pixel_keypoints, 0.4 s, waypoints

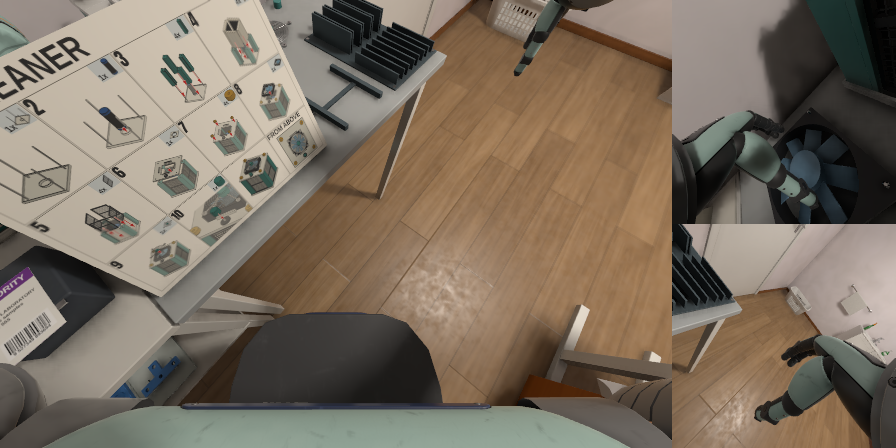R 322 -286 391, 0 41 91, 54 -77 34, 69, tips 12 -2 104, 18 80 105, 3 80 105. L -527 -237 502, 0 38 93, 76 60 -25, 81, tips 12 10 103, 18 -88 105, 4 -89 105. Base. Head 0 52. Camera 407, 0 -38 -93

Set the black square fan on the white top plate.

R762114501680269499695226503t500500500i500501500m500501500 L197261532t500500500i500499500m500500500 B500500500 E500499
